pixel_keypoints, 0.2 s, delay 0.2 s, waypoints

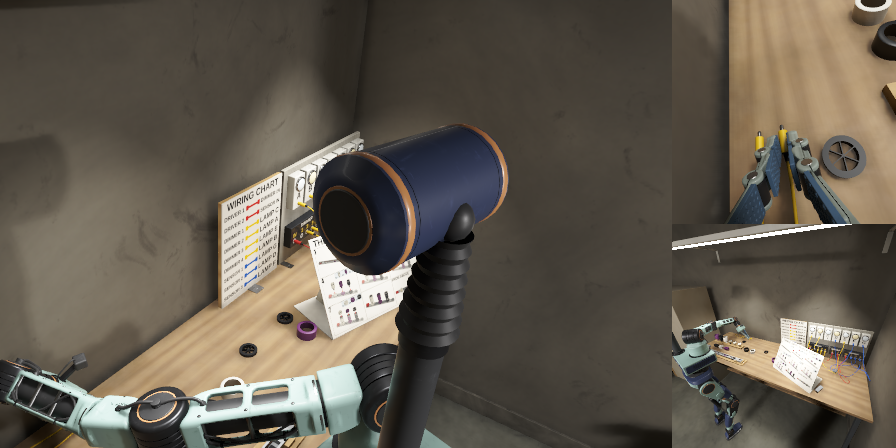R -544 417 1213, 21 45 87, 89 29 -36, 11. Base. Camera 1036, 10 -87 -48

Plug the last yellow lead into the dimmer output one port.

R233730482260743482267748487 B500500500
